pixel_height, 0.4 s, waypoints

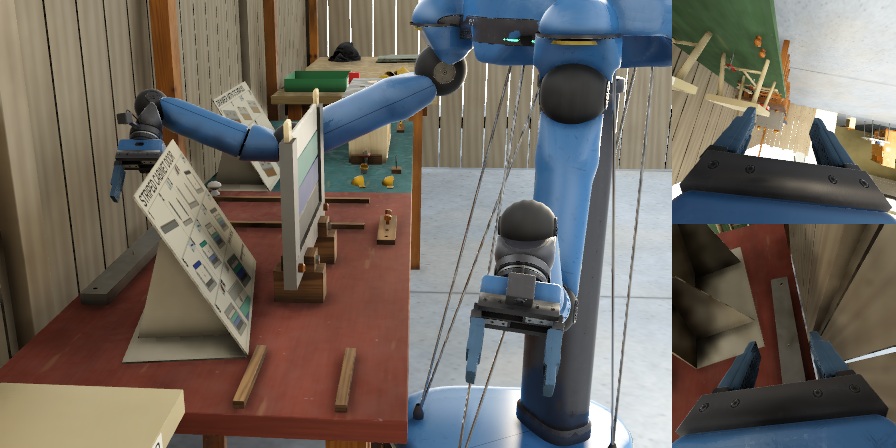R -422 415 1536, -7 71 -70, -100 0 9, 70. L 194 436 794, -25 54 -81, 96 6 -26, 76. Base. Camera 555, 0 30 95, 100 1 0

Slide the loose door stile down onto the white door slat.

R136249023500500500500 L509374119 B500500500
